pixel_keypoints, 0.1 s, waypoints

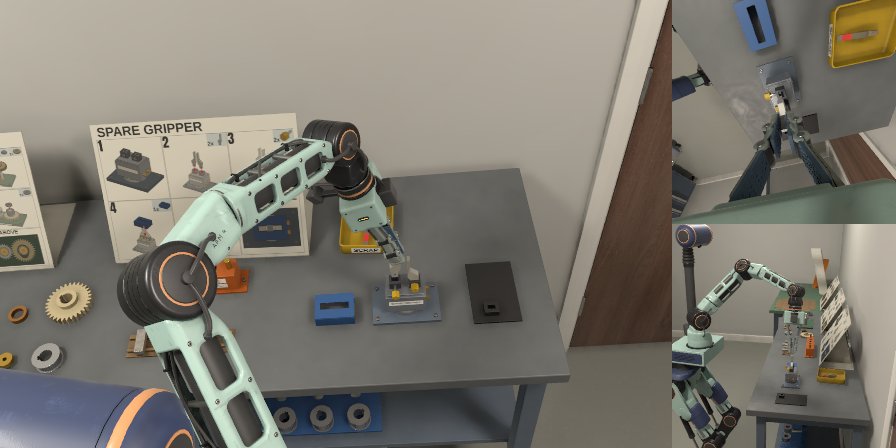R 103 48 1231, 39 60 69, 0 -76 65, 10. Camera 2002, -10 -65 -75

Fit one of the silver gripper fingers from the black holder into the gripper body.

R533477500557546503557532498
